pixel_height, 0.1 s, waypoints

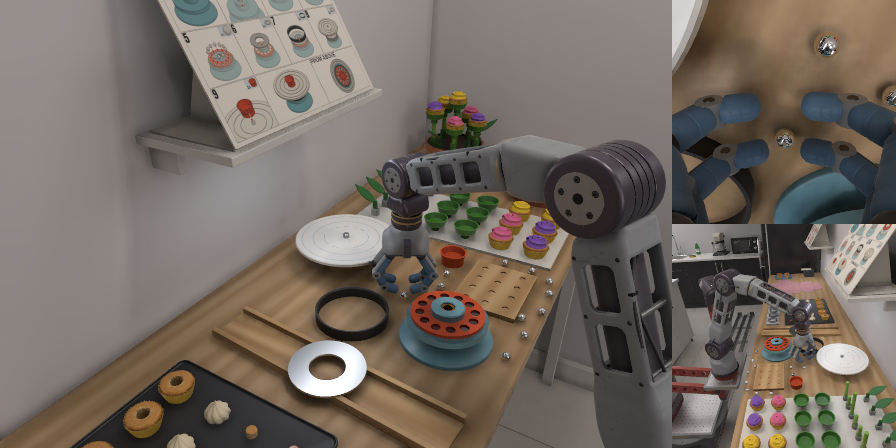R 126 637 908, 0 100 0, 100 0 -6, 25, tips 19 -22 131, 18 19 131, -18 19 131, -18 -19 131. Camera 652, -1 47 88, 100 2 0

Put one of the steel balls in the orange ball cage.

R402290006500500500494t500502500i500496500m500496500r500504500
